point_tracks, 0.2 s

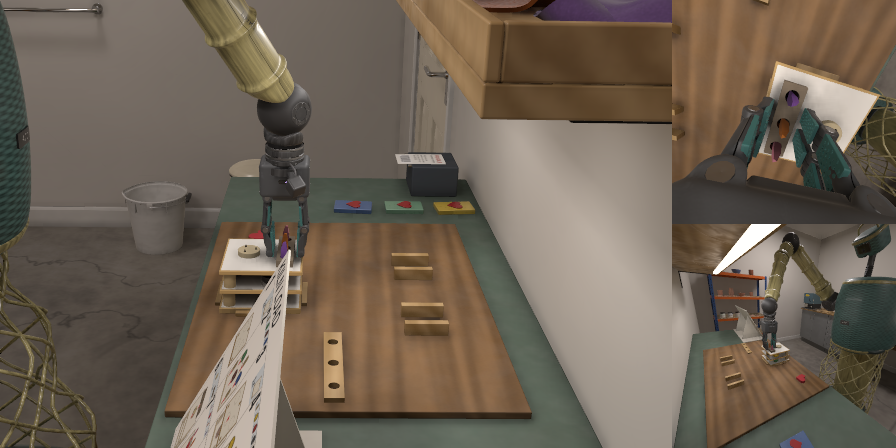R -85 30 1361, -1 92 39, -100 -1 -1, 38. Base. Camera 660, 2 -93 -38
0: (284.1, 173.6, 1.314)
1: (301.8, 240.7, 1.361)
2: (267.7, 240.3, 1.360)
base: (0.000, 0.000, 0.000)

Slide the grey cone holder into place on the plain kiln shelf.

0: (287.4, 156.7, 1.303)
1: (304.6, 225.0, 1.351)
2: (270.2, 224.4, 1.350)
